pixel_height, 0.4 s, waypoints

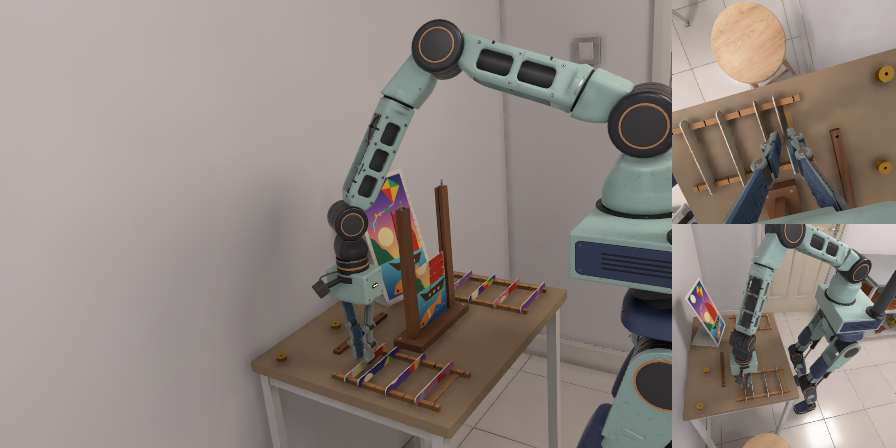R -25 658 1144, 0 100 0, -79 0 61, 14. Base. Camera 703, -4 32 95, 99 12 0

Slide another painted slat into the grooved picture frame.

R363356028500500500500 B500500500
